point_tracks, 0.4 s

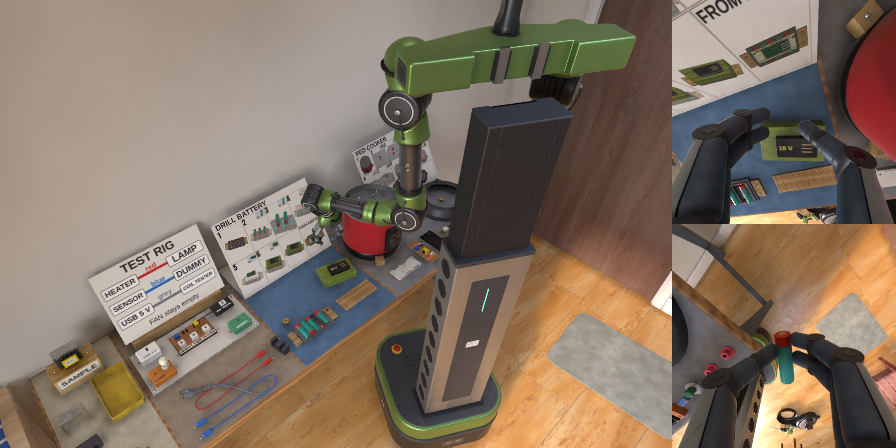R 777 -153 2092, 2 74 67, 100 -5 2, 11, tips 0 -14 144, 12 14 146, -12 14 146. L -36 57 1847, -12 70 70, 95 -12 28, 31, tips 0 24 145, 12 -24 147, -12 -23 147. Base. Camera 1409, -2 -74 -67
0: (522.4, 164.6, 2.011)
1: (512.1, 187.7, 2.091)
2: (519.3, 187.4, 2.092)
3: (0.000, -0.014, 0.144)
4: (0.012, 0.014, 0.146)
5: (-0.012, 0.014, 0.146)
10: (329.1, 215.4, 1.763)
11: (332.0, 237.1, 1.854)
12: (319.2, 238.8, 1.840)
13: (0.000, 0.024, 0.145)
14: (0.012, -0.024, 0.147)
15: (-0.012, -0.023, 0.147)
base: (0.000, 0.000, 0.000)

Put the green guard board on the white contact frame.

0: (522.6, 164.6, 2.012)
1: (513.6, 187.6, 2.092)
2: (518.2, 187.4, 2.093)
3: (0.000, 0.003, 0.137)
4: (0.012, -0.003, 0.138)
5: (-0.012, -0.002, 0.139)
10: (334.3, 205.7, 1.769)
11: (331.1, 227.0, 1.863)
12: (320.5, 219.1, 1.869)
